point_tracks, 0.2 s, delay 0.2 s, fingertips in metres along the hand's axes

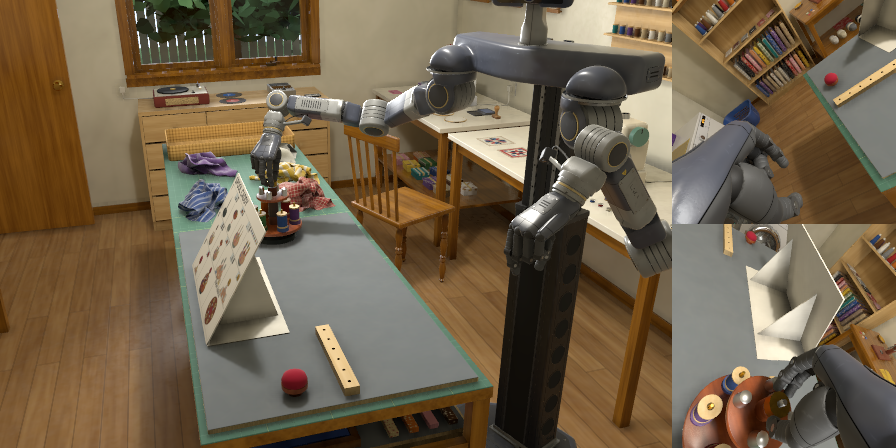R -194 -131 1953, 2 92 39, -33 38 -87, 27, tips 14 24 124, 24 66 125, 6 67 125, -10 40 66, -21 39 60. L 340 74 1148, 2 92 39, 94 -15 32, 19, tips 15 -23 124, 15 -70 125, 7 -43 74, -10 -40 66, -21 -39 59. Base. Camera 841, -2 -92 -39
0: (268.4, 141.0, 1.906)
1: (273.9, 177.1, 1.974)
2: (267.4, 182.1, 1.933)
3 thumb: (0.014, 0.024, 0.124)
4 index: (0.024, 0.066, 0.125)
5 middle: (0.006, 0.067, 0.125)
6 ring: (-0.010, 0.040, 0.066)
7 little: (-0.021, 0.039, 0.060)
10: (533.5, 201.6, 1.102)
11: (535.8, 262.9, 1.154)
12: (517.3, 266.6, 1.142)
13 thumb: (0.015, -0.023, 0.124)
14 index: (0.015, -0.070, 0.125)
15 middle: (0.007, -0.043, 0.074)
16 ring: (-0.010, -0.040, 0.066)
17 little: (-0.021, -0.039, 0.059)
base: (0.000, 0.000, 0.000)

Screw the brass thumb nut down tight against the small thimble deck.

0: (268.8, 141.1, 1.906)
1: (275.3, 178.7, 1.961)
2: (266.8, 180.3, 1.948)
3 thumb: (0.016, 0.043, 0.119)
4 index: (0.022, 0.058, 0.123)
5 middle: (0.006, 0.060, 0.122)
6 ring: (-0.010, 0.040, 0.063)
7 little: (-0.020, 0.039, 0.056)
10: (533.9, 201.6, 1.101)
11: (536.2, 262.8, 1.154)
12: (517.6, 266.6, 1.142)
14 index: (0.015, -0.071, 0.125)
15 middle: (0.007, -0.043, 0.075)
